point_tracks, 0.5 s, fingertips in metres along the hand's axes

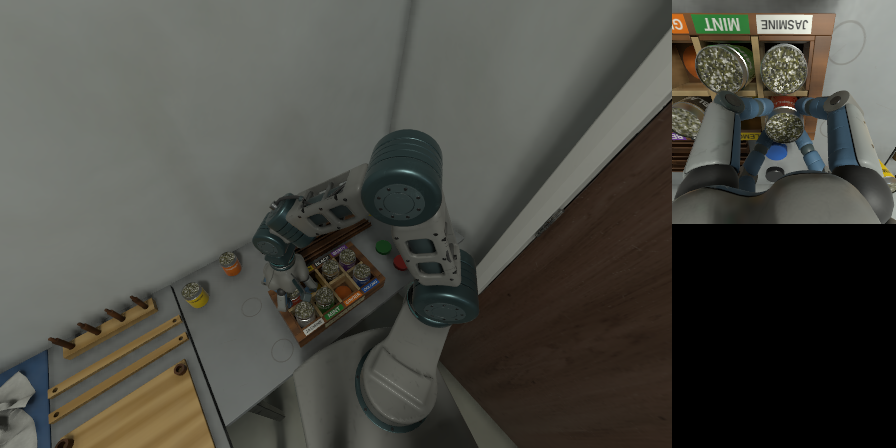R -123 186 723, -1 64 77, -99 -12 9, 45, tips 0 -32 157, 33 0 157, 0 33 157, -32 0 157. Base. Camera 757, 0 -64 -77
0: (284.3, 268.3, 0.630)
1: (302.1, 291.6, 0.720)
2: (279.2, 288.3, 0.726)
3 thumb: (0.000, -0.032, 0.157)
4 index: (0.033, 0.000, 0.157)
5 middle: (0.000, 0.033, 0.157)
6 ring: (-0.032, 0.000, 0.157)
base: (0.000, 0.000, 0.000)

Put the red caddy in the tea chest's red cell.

0: (284.7, 270.1, 0.637)
1: (303.4, 293.1, 0.726)
2: (278.3, 289.5, 0.733)
3 thumb: (0.000, -0.037, 0.157)
4 index: (0.037, 0.000, 0.157)
5 middle: (0.000, 0.037, 0.157)
6 ring: (-0.036, 0.000, 0.157)
